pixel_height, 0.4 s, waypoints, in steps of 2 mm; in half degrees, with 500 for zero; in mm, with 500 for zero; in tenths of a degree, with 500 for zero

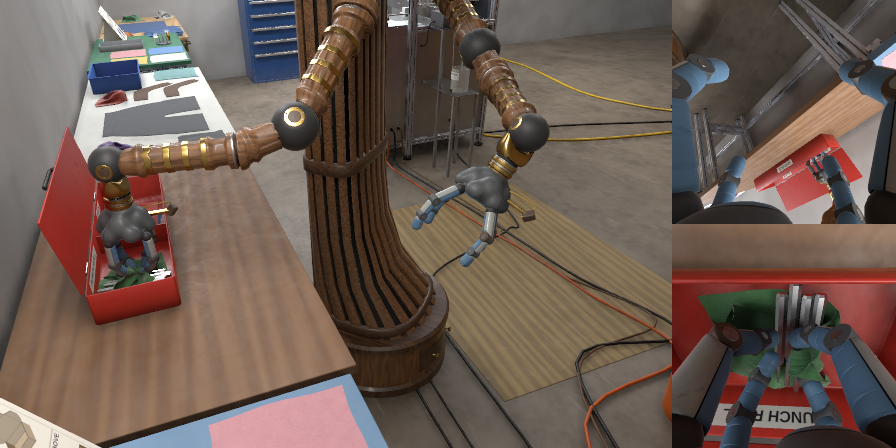R -515 704 1012, -2 100 5, -42 3 -91, 22, tips 0 -21 179, 21 0 178, 0 21 178, -20 0 178. L 232 608 959, -57 81 -15, 29 2 -96, 160, tips 0 89 179, 90 0 179, 0 -90 179, -90 0 179. Base. Camera 1599, -2 51 86, 100 3 0

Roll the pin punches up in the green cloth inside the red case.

R137265448503500501512t500493500i508500500m500508500r492500500 L446236495500500500499t500500500i501500499m500501500r500500499 B500500500
